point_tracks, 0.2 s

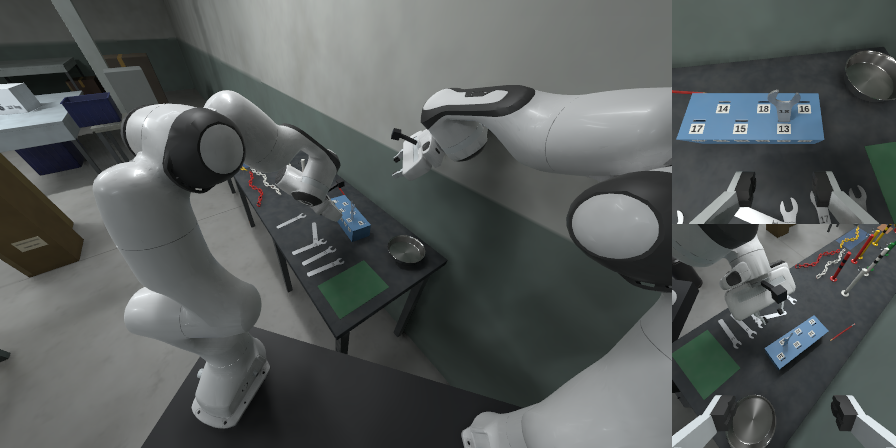R 206 -195 768, -66 39 65, 20 -74 64, 80. L -4 -66 927, 62 33 71, 43 61 -66, 47. Camera 741, 0 -74 -68
0: (428.8, 143.5, 0.690)
1: (395.6, 174.2, 0.736)
2: (396.5, 157.1, 0.800)
10: (313.9, 194.4, 0.841)
11: (337.7, 211.6, 0.904)
12: (330.6, 202.3, 0.949)

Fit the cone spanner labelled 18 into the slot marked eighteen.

0: (428.8, 143.5, 0.690)
1: (395.6, 174.2, 0.735)
2: (396.5, 157.1, 0.800)
10: (314.6, 199.6, 0.858)
11: (340.1, 212.7, 0.919)
12: (333.6, 204.3, 0.959)
